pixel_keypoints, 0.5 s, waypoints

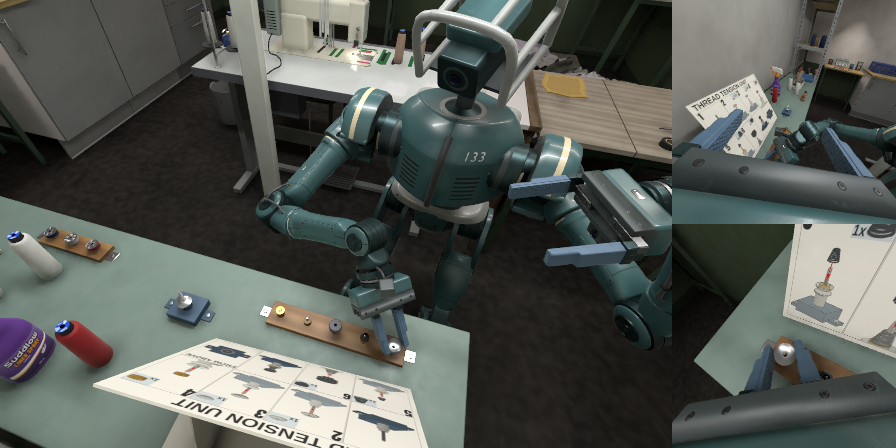R 110 225 646, 26 96 9, -92 28 -28, 29. L 252 -5 429, -98 12 14, 2 -69 73, 110. Base. Camera 1509, 2 -67 -74

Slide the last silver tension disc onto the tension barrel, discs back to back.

R540557441564649437542660442 B500500500
